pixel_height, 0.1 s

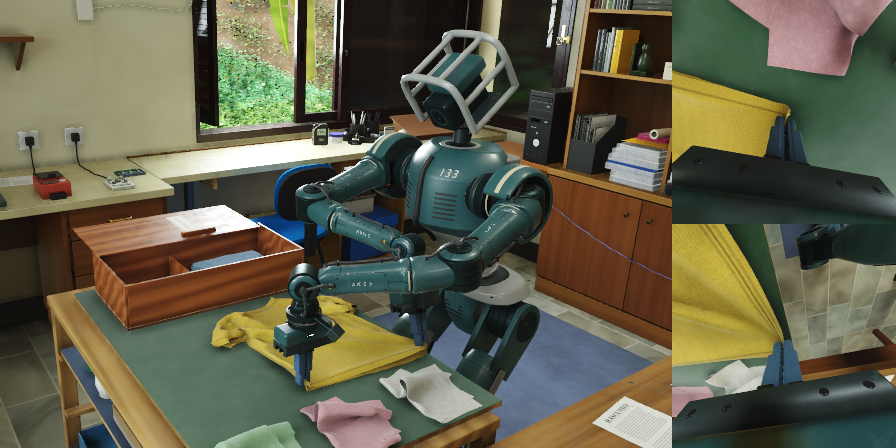R 213 722 1337, 17 95 -27, 82 2 57, 2. L -43 731 1182, 0 100 0, -82 0 -58, 3. Base. Camera 764, 1 32 95, 100 -3 0

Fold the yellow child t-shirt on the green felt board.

R420339042500500500499 L302374039500500500501
